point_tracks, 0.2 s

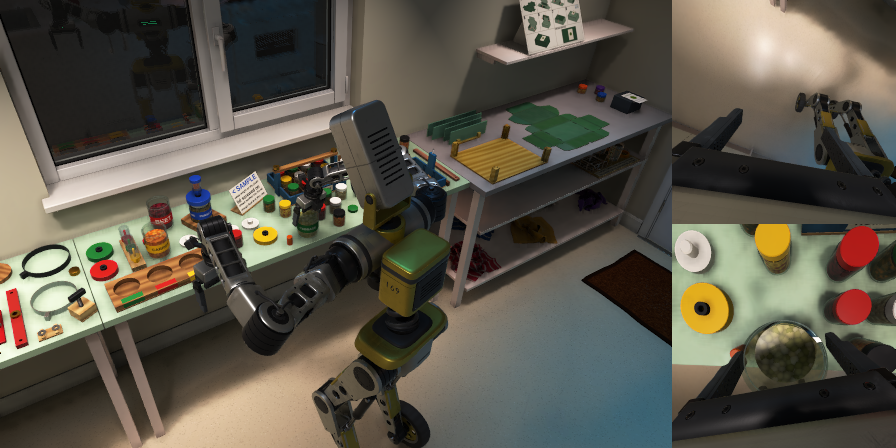R -111 -31 2011, -20 64 74, 70 -43 56, 110. L -286 179 1337, -2 79 62, 70 -43 57, 110. Base. Camera 1307, 1 -79 -62
0: (311.1, 193.5, 1.922)
1: (293.2, 222.3, 1.974)
2: (318.1, 207.8, 2.048)
10: (216.7, 258.3, 1.263)
11: (243.0, 280.9, 1.374)
12: (200.9, 306.8, 1.300)
base: (0.000, 0.000, 0.000)

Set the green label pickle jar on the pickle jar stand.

0: (311.2, 193.6, 1.922)
1: (297.2, 220.0, 1.986)
2: (314.5, 210.0, 2.037)
